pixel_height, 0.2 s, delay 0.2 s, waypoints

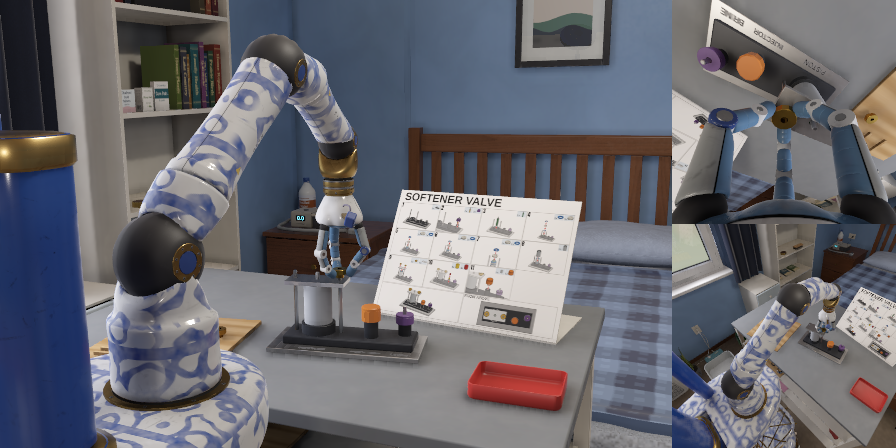R 1 351 1368, 0 100 0, -96 0 29, 24, tips 0 -19 146, 17 11 146, -17 10 146. Base. Camera 510, 0 19 98, 100 2 0

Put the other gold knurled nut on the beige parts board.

R339267161500390500485t500515492i481487488m523489488 B500500500
